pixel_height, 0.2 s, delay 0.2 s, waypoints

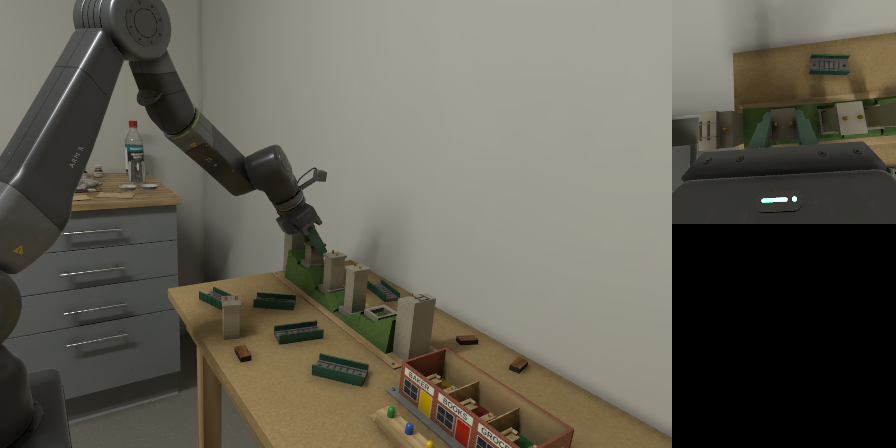R -24 323 1002, 46 84 30, 53 2 -85, 31. Base. Camera 419, 2 26 97, 100 -6 0

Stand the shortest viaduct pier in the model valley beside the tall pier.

R316242106500499500533 B500500500
